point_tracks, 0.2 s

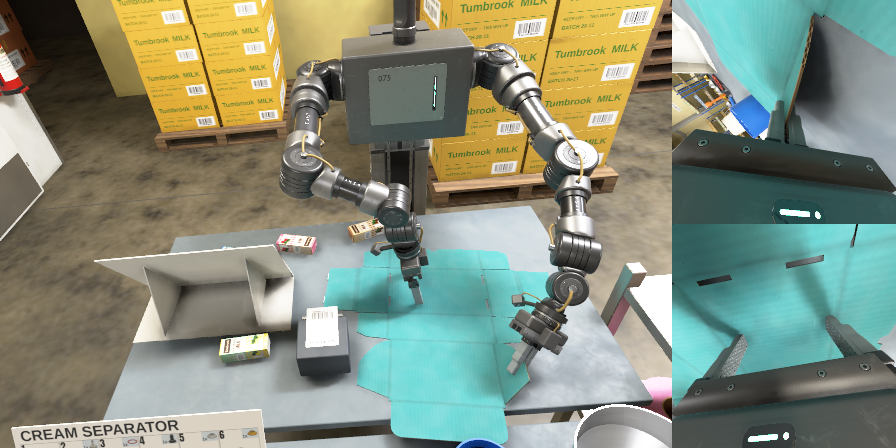R 222 164 1175, 29 75 60, 6 -64 77, 110. L 391 317 931, -51 86 6, 84 47 27, 2. Base. Camera 1685, -9 -77 -63
0: (407.3, 251.6, 1.103)
1: (417.8, 300.6, 1.125)
2: (413.9, 265.6, 1.225)
10: (543.6, 321.5, 0.924)
11: (517.9, 370.0, 0.934)
12: (510.5, 366.1, 0.928)
base: (0.000, 0.000, 0.000)

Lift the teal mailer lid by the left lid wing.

0: (407.3, 255.3, 1.113)
1: (418.0, 303.9, 1.135)
2: (413.5, 268.7, 1.234)
10: (542.7, 323.9, 0.925)
11: (516.6, 372.1, 0.935)
12: (510.0, 368.7, 0.929)
base: (0.000, 0.000, -0.001)
